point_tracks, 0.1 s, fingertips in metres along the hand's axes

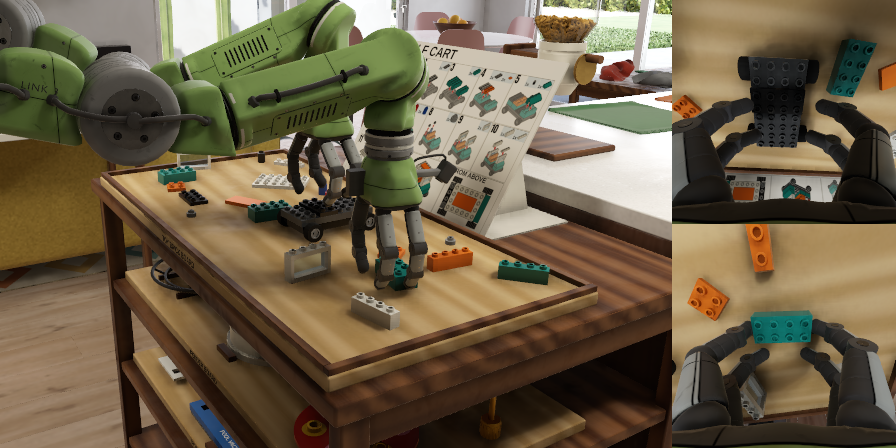R 62 57 937, -1 94 33, 35 32 -88, 59, tips 18 -39 147, 18 36 148, -18 28 147, -18 -26 147. L -19 -47 1124, -1 94 33, -56 -28 78, 65, tips 18 41 140, 18 -40 139, -18 -33 134, -18 33 134. Base. Camera 404, 1 -94 -34
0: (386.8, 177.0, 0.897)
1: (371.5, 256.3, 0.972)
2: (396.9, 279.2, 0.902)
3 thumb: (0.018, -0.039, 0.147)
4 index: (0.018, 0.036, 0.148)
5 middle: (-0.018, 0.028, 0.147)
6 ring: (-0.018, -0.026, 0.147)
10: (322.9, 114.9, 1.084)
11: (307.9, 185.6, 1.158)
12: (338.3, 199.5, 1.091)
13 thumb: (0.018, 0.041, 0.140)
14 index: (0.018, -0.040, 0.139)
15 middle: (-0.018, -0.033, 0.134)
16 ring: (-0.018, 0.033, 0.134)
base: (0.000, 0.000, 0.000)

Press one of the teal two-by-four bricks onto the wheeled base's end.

0: (386.9, 176.8, 0.897)
1: (373.8, 258.1, 0.965)
2: (394.5, 276.8, 0.908)
3 thumb: (0.018, -0.029, 0.145)
4 index: (0.018, 0.016, 0.142)
5 middle: (-0.018, 0.012, 0.141)
6 ring: (-0.018, -0.012, 0.141)
10: (303.6, 106.5, 1.107)
11: (288.9, 177.4, 1.175)
12: (319.7, 188.3, 1.120)
13 thumb: (0.018, 0.037, 0.136)
14 index: (0.018, -0.036, 0.136)
15 middle: (-0.018, -0.035, 0.135)
16 ring: (-0.018, 0.035, 0.135)
